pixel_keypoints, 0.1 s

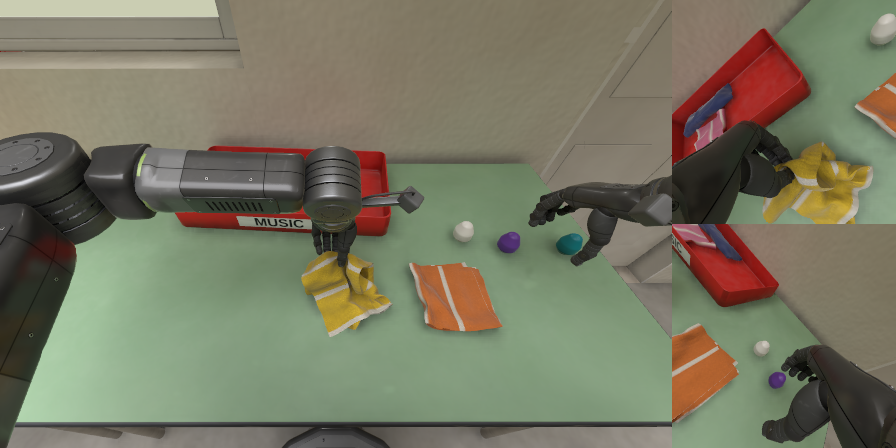R 378 24 468, 0 68 74, -26 -71 65, 72, tips 15 3 125, 21 91 126, 4 90 125, -13 91 122, -27 89 109. L 11 64 518, -1 85 53, -2 53 -85, 1, tips 15 -40 124, 21 -56 125, 4 -55 125, -12 -51 122, -28 -52 109. Base. Head 0 40. Camera 513, 0 -68 -74

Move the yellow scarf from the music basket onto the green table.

R769437500742553496698490504t500499500i500500500m500500500r500500500l499504499 L506466536504551537504544527t501495499i499504499m500502499r500500500l500500500 B500500500
